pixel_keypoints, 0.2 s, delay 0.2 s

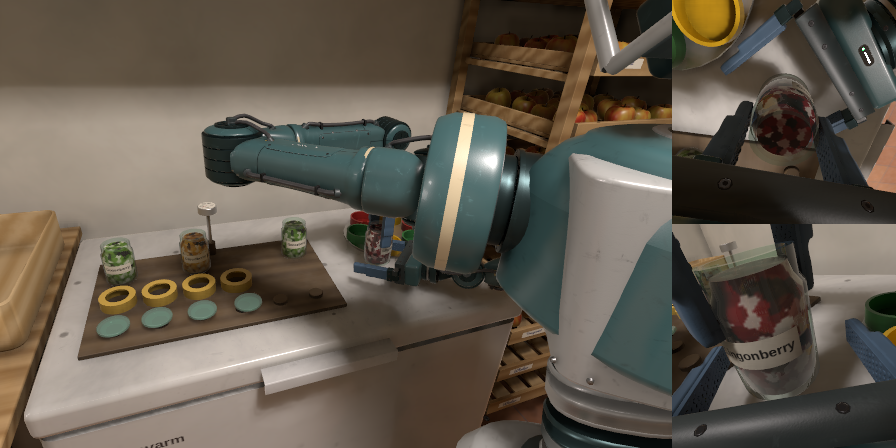R 73 67 887, -91 -13 39, 41 -39 82, 108. L 91 21 852, -5 89 45, 28 45 -85, 56. Base. Camera 506, 5 -89 -45

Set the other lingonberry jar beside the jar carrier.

R587558499 L548442508549534514537510503 B500500500
